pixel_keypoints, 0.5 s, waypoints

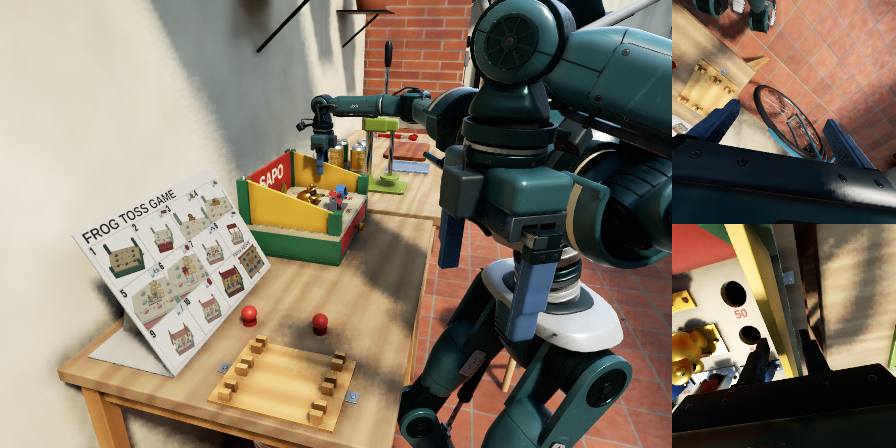R -46 -187 1414, -2 91 41, 27 -39 88, 40. L 134 58 390, -1 92 40, 24 39 -89, 110. Base. Camera 563, 1 -91 -40

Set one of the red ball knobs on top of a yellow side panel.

R483337450480398446485390458 L664403499 B500500500
